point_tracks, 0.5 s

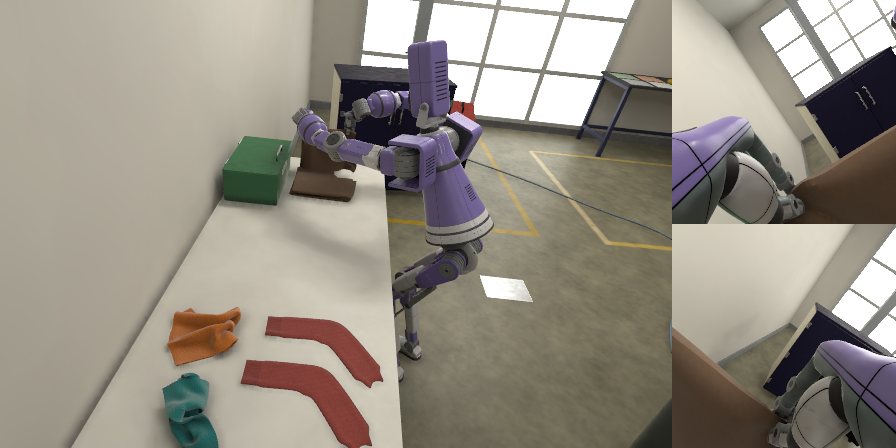R 55 -458 2081, -17 68 72, -9 -73 67, 2, tips 14 33 124, 22 48 125, 8 51 127, -13 48 122. L -132 -476 2081, -1 44 90, -6 90 -44, 0, tips 20 -35 124, 22 -51 126, 2 -47 124, -13 -47 122. Base. Camera 991, 9 -83 -54
0: (351.0, 109.0, 1.995)
1: (346.4, 131.5, 2.074)
2: (345.9, 128.9, 2.088)
3: (0.014, 0.033, 0.124)
4: (0.022, 0.048, 0.125)
5: (0.008, 0.051, 0.127)
6: (-0.013, 0.048, 0.122)
10: (307.1, 109.8, 1.973)
11: (308.0, 128.0, 2.076)
12: (308.4, 124.8, 2.085)
13: (0.020, -0.035, 0.124)
14: (0.022, -0.051, 0.126)
15: (0.002, -0.047, 0.124)
16: (-0.013, -0.047, 0.122)
base: (0.000, 0.000, 0.000)

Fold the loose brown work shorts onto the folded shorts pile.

0: (351.1, 108.9, 1.994)
1: (346.5, 131.2, 2.074)
2: (346.0, 128.9, 2.087)
3: (0.020, 0.071, 0.107)
4: (0.018, 0.026, 0.113)
5: (0.005, 0.037, 0.119)
6: (-0.013, 0.048, 0.121)
10: (307.1, 109.7, 1.972)
11: (308.0, 128.0, 2.075)
12: (308.3, 124.7, 2.084)
13: (0.020, -0.071, 0.106)
14: (0.018, -0.026, 0.114)
15: (0.005, -0.039, 0.119)
16: (-0.012, -0.047, 0.121)
